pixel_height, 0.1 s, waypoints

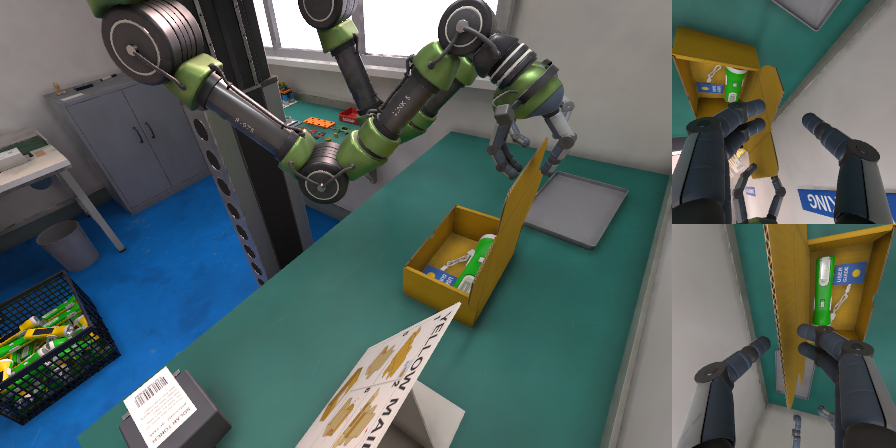R 283 300 467, 21 96 -18, -74 28 61, 30, tips 0 -24 146, 12 23 147, -12 23 147. L 393 341 645, 6 76 -64, 91 -31 -28, 40, tips 0 29 145, 12 -28 146, -12 -28 146. Base. Camera 602, -8 63 77, 99 12 0

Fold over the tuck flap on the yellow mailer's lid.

R529166302500500500491t500505500i500495500m500494500 L539135261499500500501t500501500i500500500m500499500 B500500500
